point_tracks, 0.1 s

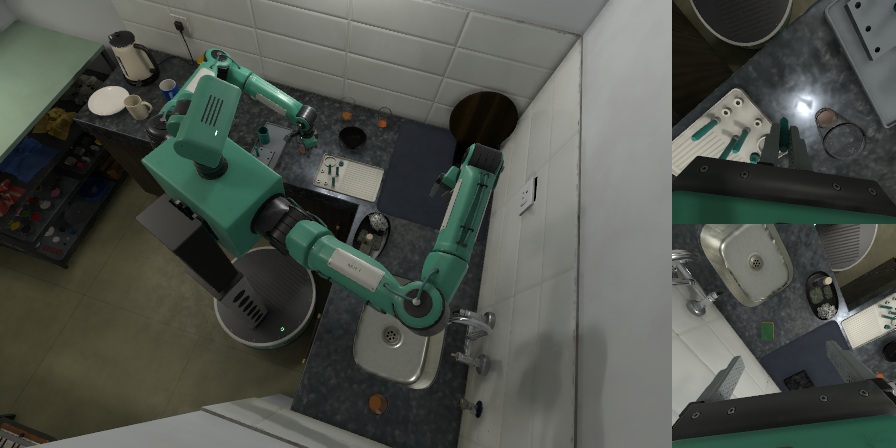R 333 -57 992, -4 42 90, -79 -57 23, 110. L -125 -324 1529, -3 43 90, -42 -83 38, 12. Base. Camera 2223, 4 -42 -91
0: (466.5, 181.0, 0.883)
1: (470.3, 216.1, 0.977)
2: (431.3, 190.9, 1.007)
10: (305.7, 132.0, 1.421)
11: (305.5, 147.3, 1.535)
12: (308.3, 152.7, 1.523)
base: (0.000, 0.000, 0.000)

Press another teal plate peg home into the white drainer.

0: (466.5, 181.1, 0.883)
1: (470.2, 216.2, 0.977)
2: (431.3, 190.9, 1.007)
10: (316.0, 136.5, 1.420)
11: (315.7, 152.4, 1.532)
12: (317.5, 155.8, 1.525)
